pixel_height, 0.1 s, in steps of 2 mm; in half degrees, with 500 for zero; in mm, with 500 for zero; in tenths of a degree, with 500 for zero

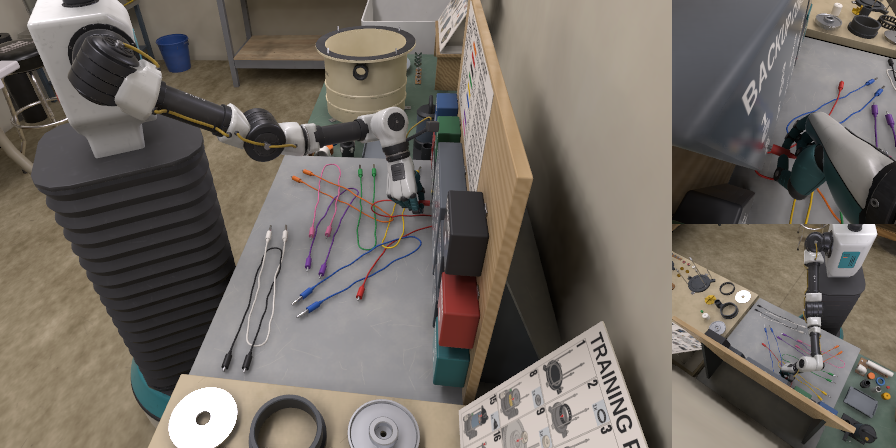R 180 731 931, 46 88 12, -23 24 -94, 1, tips 18 35 106, 19 57 108, 6 45 63, -10 44 56, -22 42 50. Base. Camera 1583, -3 64 77, 100 5 0

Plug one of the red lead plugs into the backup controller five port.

R424204428500500500499t504523485i505478484m500499500r500500499l500500500 B500500500
